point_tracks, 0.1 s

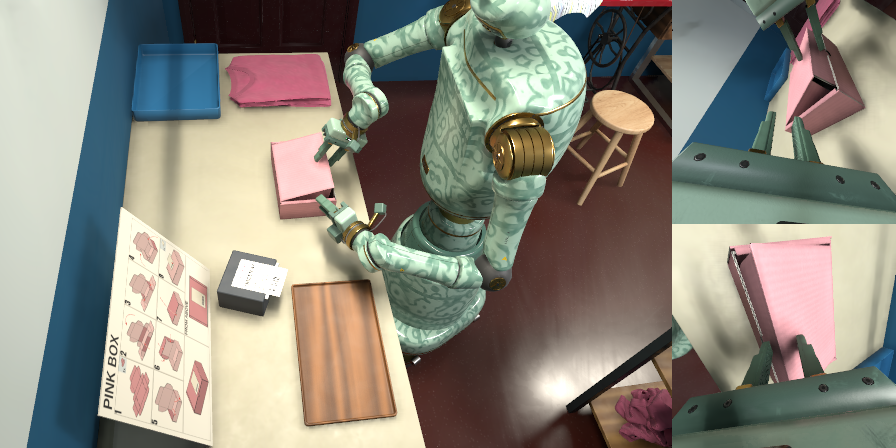R -31 -178 1427, -56 57 60, -81 -22 -55, 35. L -32 -50 1302, -60 -56 57, 23 56 80, 24. Base. Camera 1123, 10 -60 -79
0: (349.0, 128.5, 1.354)
1: (331.9, 161.0, 1.442)
2: (315.5, 155.3, 1.412)
10: (351.8, 230.3, 1.234)
11: (324.3, 208.1, 1.320)
12: (319.9, 197.8, 1.285)
base: (0.000, 0.000, 0.000)

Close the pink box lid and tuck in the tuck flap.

0: (342.7, 125.9, 1.345)
1: (332.3, 159.3, 1.439)
2: (314.7, 155.8, 1.415)
10: (348.0, 242.1, 1.191)
11: (319.0, 219.2, 1.277)
12: (314.5, 208.6, 1.242)
